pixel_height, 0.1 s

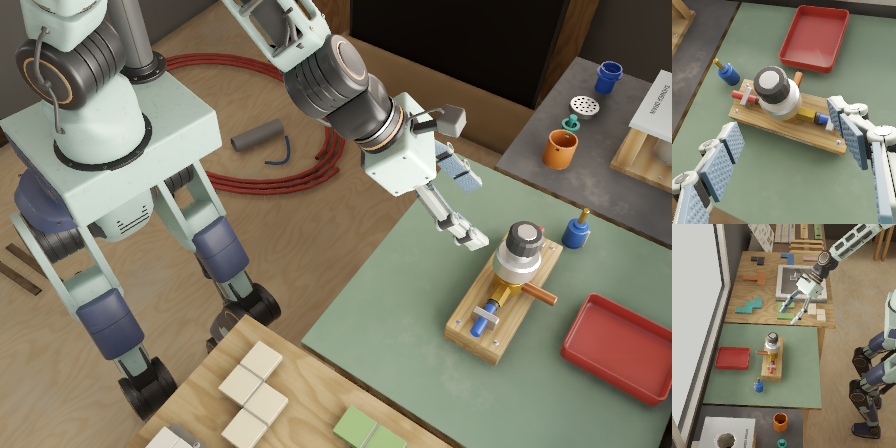R 173 616 525, 66 75 0, -5 5 -100, 84. Base. Camera 851, 0 78 63, 100 0 0

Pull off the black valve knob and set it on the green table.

R496204229496497496500
